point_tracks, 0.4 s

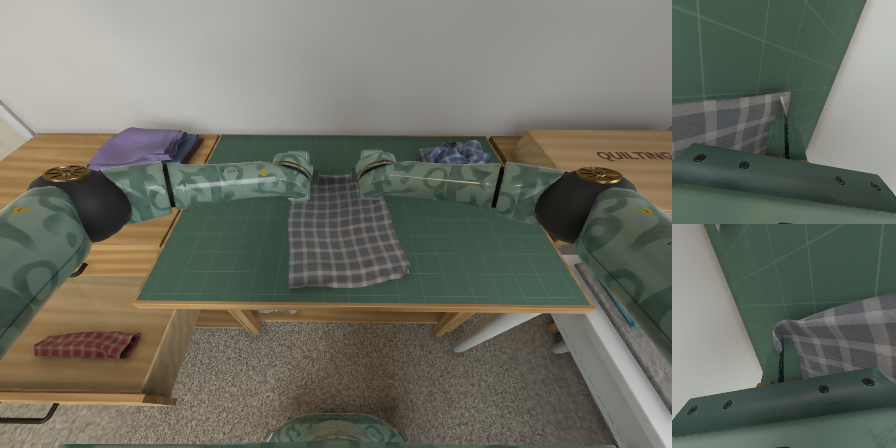R 81 -135 680, 0 -21 98, -1 98 21, 3. L -85 -131 680, 1 -20 98, 1 -98 -20, 2. Base. Head 0 52. Camera 1282, 0 -62 -78
0: (370.8, 174.2, 0.563)
1: (364.8, 169.2, 0.678)
2: (364.6, 177.8, 0.682)
10: (296.8, 175.3, 0.562)
11: (303.7, 170.7, 0.678)
12: (303.8, 179.0, 0.682)
base: (0.000, 0.000, 0.000)
head: (0.002, 0.901)

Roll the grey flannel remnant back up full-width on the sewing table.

0: (371.2, 157.3, 0.567)
1: (365.0, 164.3, 0.688)
2: (365.0, 176.8, 0.687)
10: (296.5, 175.5, 0.562)
11: (303.5, 170.5, 0.677)
12: (303.6, 178.8, 0.682)
head: (0.002, 0.902)
